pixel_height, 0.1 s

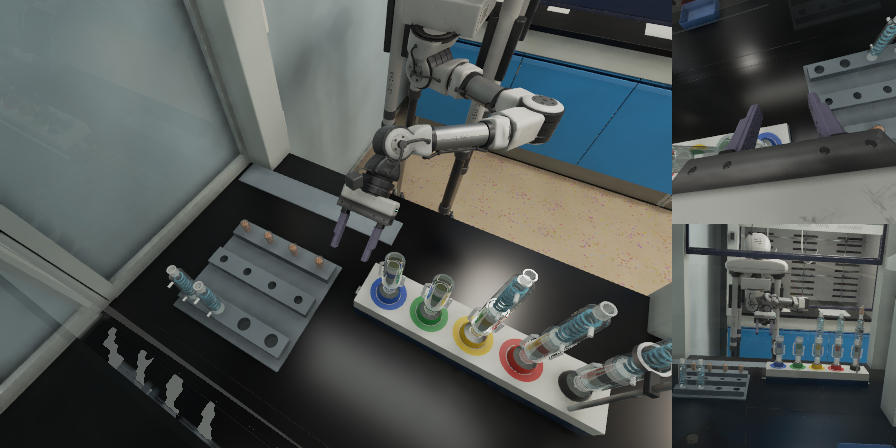R 4 591 352, -39 65 -66, -86 0 51, 59. Base. Camera 862, -4 82 57, 100 4 0

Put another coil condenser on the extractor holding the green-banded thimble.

R323250255500500500500 B500500500
